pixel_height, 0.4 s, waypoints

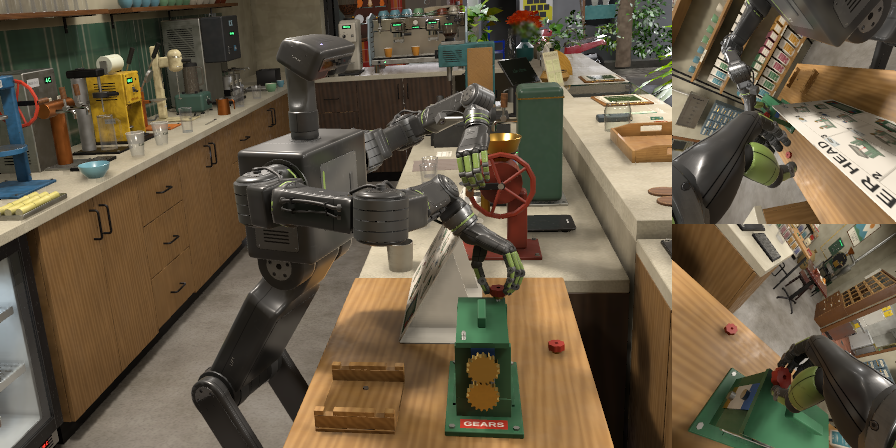R 284 574 1406, 0 98 -20, 98 -4 -18, 28, tips 15 27 124, 22 70 126, 4 70 125, -12 64 122, -28 67 110. L 305 445 1760, 17 97 -15, 50 5 87, 25, tips 15 -27 124, 21 -67 126, 3 -67 125, -13 -67 121, -27 -69 109. Base. Camera 767, -2 28 96, 100 7 0

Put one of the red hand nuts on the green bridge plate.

R496287192500500500487t500499500i499501500m500501500r500501500l500501500 L473183322500500500501t500500500i500500500m500500500r500499500l500500500
